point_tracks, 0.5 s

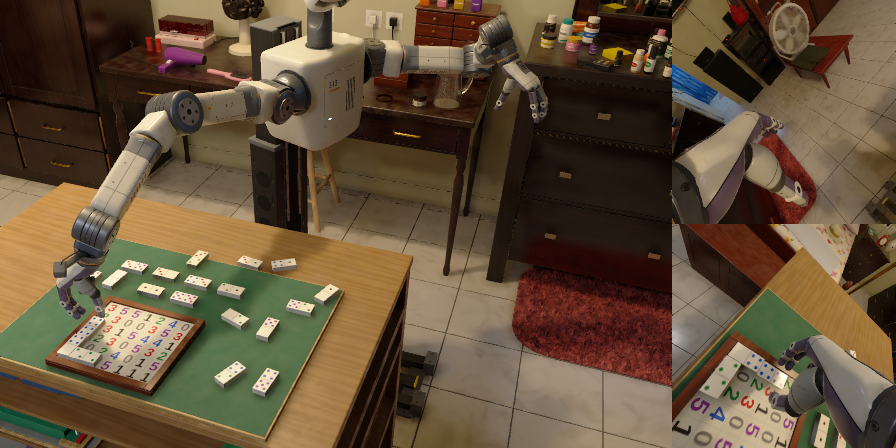R -523 186 1368, 22 86 47, -92 2 39, 43, tips 15 18 124, 23 75 125, 7 76 125, -10 40 66, -22 39 60. L 495 -304 1761, -2 84 55, -80 -34 50, 96, tips 15 12 123, 21 -106 124, 4 -106 125, -13 -107 122, -28 -104 102. Base. Camera 1814, 2 -84 -55
0: (64.9, 263.8, 1.312)
1: (99.8, 311.2, 1.356)
2: (76.8, 310.2, 1.380)
3: (0.015, 0.018, 0.124)
4: (0.023, 0.075, 0.125)
5: (0.007, 0.076, 0.125)
6: (-0.010, 0.040, 0.066)
7: (-0.022, 0.039, 0.060)
10: (524.6, 68.8, 1.695)
11: (497.1, 106.1, 1.789)
12: (537.0, 117.0, 1.732)
13: (0.015, 0.012, 0.123)
14: (0.021, -0.106, 0.124)
15: (0.004, -0.106, 0.125)
16: (-0.013, -0.107, 0.122)
17: (-0.028, -0.104, 0.102)
base: (0.000, 0.000, 0.000)

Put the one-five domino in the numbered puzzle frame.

0: (67.4, 258.9, 1.327)
1: (97.9, 308.3, 1.368)
2: (77.4, 304.0, 1.397)
6: (-0.010, 0.040, 0.065)
7: (-0.021, 0.039, 0.060)
10: (524.6, 68.9, 1.695)
11: (497.1, 106.1, 1.789)
12: (537.0, 117.0, 1.732)
